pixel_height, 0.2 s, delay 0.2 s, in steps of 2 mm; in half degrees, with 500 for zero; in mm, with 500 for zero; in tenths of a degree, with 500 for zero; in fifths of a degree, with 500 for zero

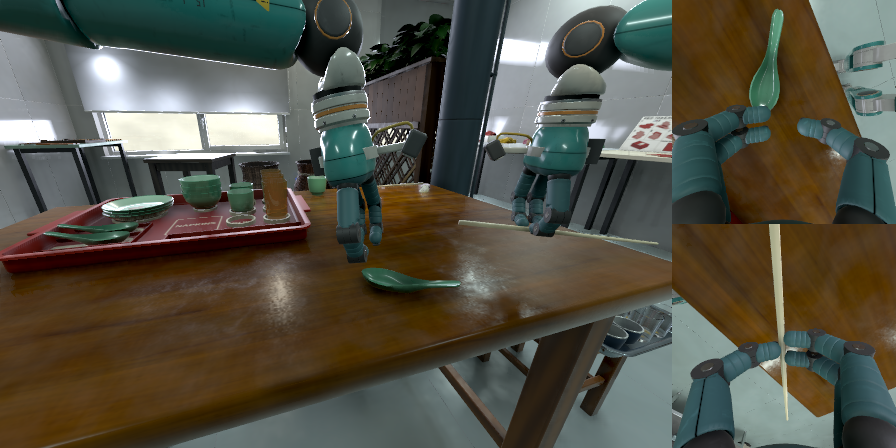R 291 145 350, 0 100 0, 31 0 95, 2, tips 0 -12 129, 12 8 130, -12 8 130. L 36 143 283, 19 98 -8, -25 -3 -97, 26, tips 0 22 129, 12 -21 131, -12 -21 130. Base. Head 0 21. Camera 956, 0 35 94, 100 0 0

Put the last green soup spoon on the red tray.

R543231406500503499498t500502499i500498499m500498499 L430251408500519491499t500500500i500500500m500500500 B500500500 E500500
